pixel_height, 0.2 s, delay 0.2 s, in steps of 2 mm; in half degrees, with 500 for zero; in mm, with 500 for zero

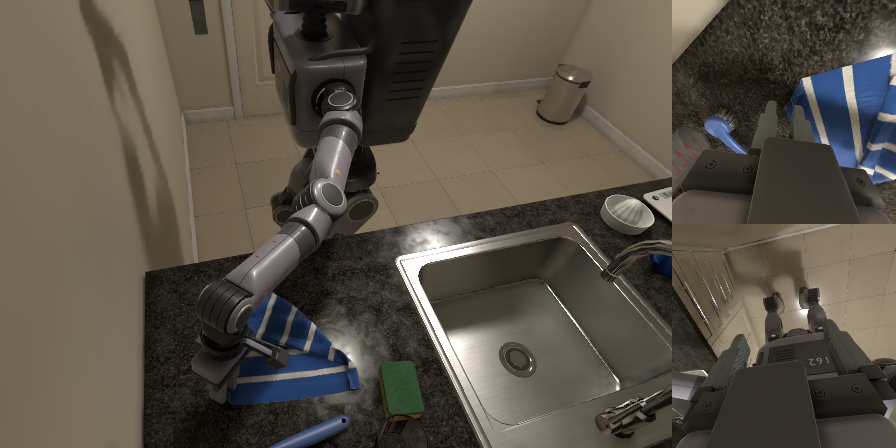R -288 402 985, 0 100 0, -29 0 96, 94. L -140 715 262, -10 98 -18, 43 21 88, 20. Camera 1677, 5 74 67, 100 -7 0

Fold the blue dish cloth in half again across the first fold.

R198018637 L232346494512456500508
